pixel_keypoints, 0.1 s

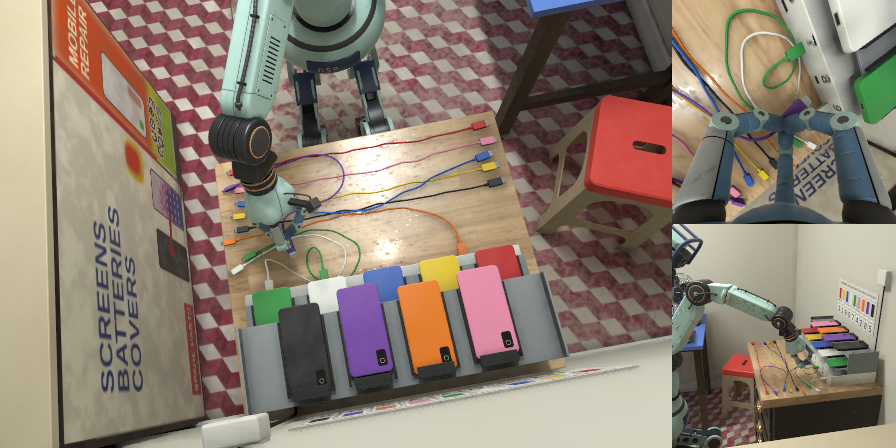R -93 27 1028, 22 63 74, -78 57 -26, 0, tips 0 -8 133, 7 4 130, -6 6 133. Base. Camera 1054, -7 -28 -96

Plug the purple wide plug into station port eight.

R438475529456536524450541526t500507495i494497496m509492492 B500500500
